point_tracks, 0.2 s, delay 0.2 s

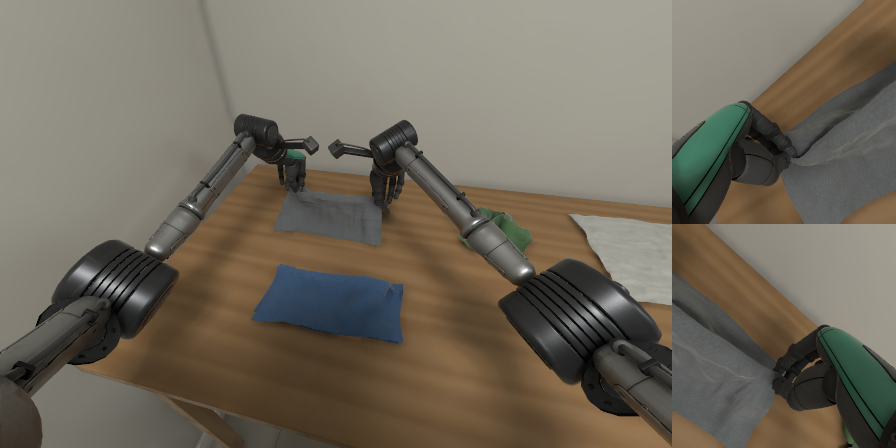R 103 -60 668, 2 76 65, 16 -65 74, 0, tips 16 42 123, 22 55 125, 5 53 125, -13 49 122, -28 51 109. L -101 -92 708, 1 75 66, -30 63 -72, 0, tips 11 -47 121, 21 -51 125, 2 -55 126, -13 -47 122, -27 -49 109. Base. Head 9 35. Camera 1336, -1 -76 -65
0: (381.4, 153.7, 0.589)
1: (376.7, 201.0, 0.660)
2: (377.1, 196.3, 0.675)
3: (0.016, 0.042, 0.123)
4: (0.022, 0.055, 0.125)
5: (0.005, 0.053, 0.125)
6: (-0.013, 0.049, 0.122)
7: (-0.028, 0.051, 0.109)
10: (290.7, 144.6, 0.629)
11: (294.7, 190.0, 0.701)
12: (297.8, 185.9, 0.715)
13: (0.011, -0.047, 0.121)
14: (0.021, -0.051, 0.125)
15: (0.002, -0.055, 0.126)
16: (-0.013, -0.047, 0.122)
17: (-0.027, -0.049, 0.109)
base: (0.000, 0.000, 0.000)
head: (0.150, 0.618)

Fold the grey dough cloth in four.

0: (386.0, 137.5, 0.566)
1: (380.7, 188.4, 0.637)
2: (381.0, 183.7, 0.652)
3: (0.017, 0.060, 0.116)
4: (0.021, 0.042, 0.120)
5: (0.005, 0.049, 0.122)
6: (-0.013, 0.048, 0.122)
10: (291.4, 130.0, 0.604)
11: (295.5, 178.6, 0.676)
12: (298.6, 174.6, 0.690)
13: (0.019, -0.072, 0.107)
14: (0.019, -0.034, 0.117)
15: (0.005, -0.043, 0.120)
head: (0.150, 0.619)
